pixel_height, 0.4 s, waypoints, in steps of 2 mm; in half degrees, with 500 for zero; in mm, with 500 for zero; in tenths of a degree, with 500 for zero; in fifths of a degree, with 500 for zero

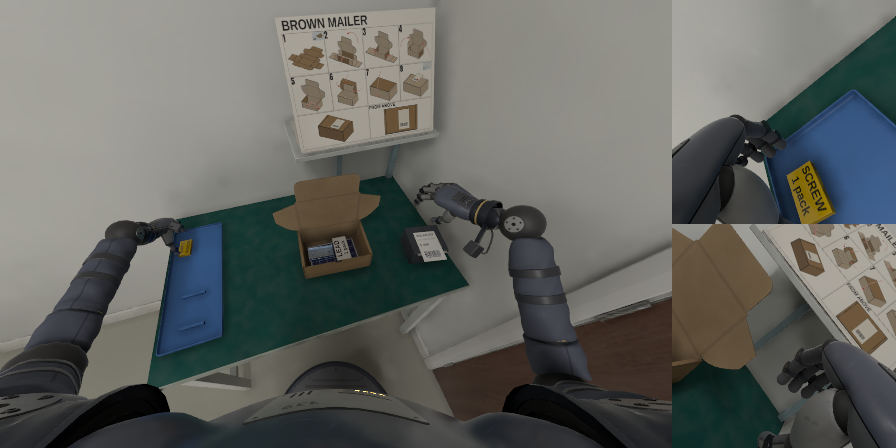R 256 472 418, -16 87 46, -63 -45 63, 50, tips 15 14 125, 21 79 126, 4 79 125, -12 80 122, -28 82 109. L -551 653 438, -2 100 3, 28 4 -96, 83, tips 15 2 124, 21 -96 125, 4 -95 125, -12 -96 122, -27 -94 107. Base. Head 0 52. Camera 1468, 0 79 62, 100 0 0

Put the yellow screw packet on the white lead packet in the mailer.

R426209498500500500499t500500500i500500500r500500500 L184246384500501499499t500500500i500500500m500500500r500500500l499497499 B500500500 E500499
